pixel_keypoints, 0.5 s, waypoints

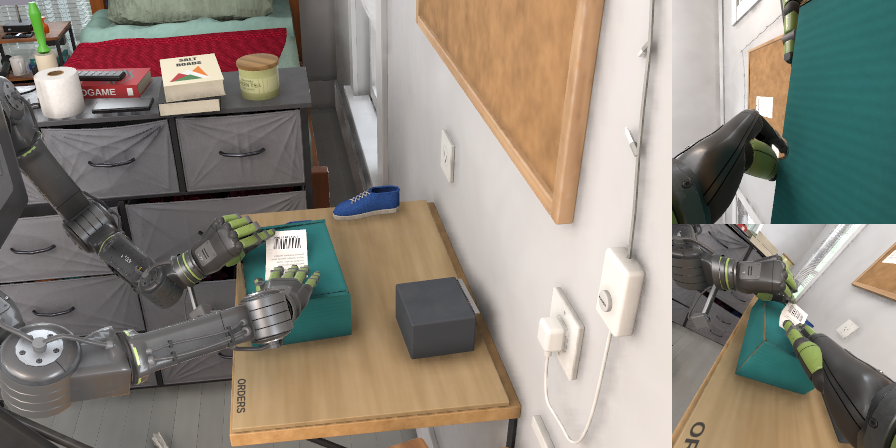R -88 169 1232, 9 63 77, 6 -78 63, 29, tips 56 104 75, 27 143 97, 4 152 105, -18 145 97, -40 124 85. L -124 15 1350, 80 -35 48, -32 43 85, 0, tips 16 -35 124, 18 -46 124, 6 -45 63, -10 -43 56, -22 -41 51. Base. Camera 836, -4 -86 -51

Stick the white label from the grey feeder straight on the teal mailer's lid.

R436588500446669499448628501t500500500i500500500m500503496r500499500l500501499 L368549498424517500428509496t502490497i502510496m500500500r500500500l501500500 B500500500
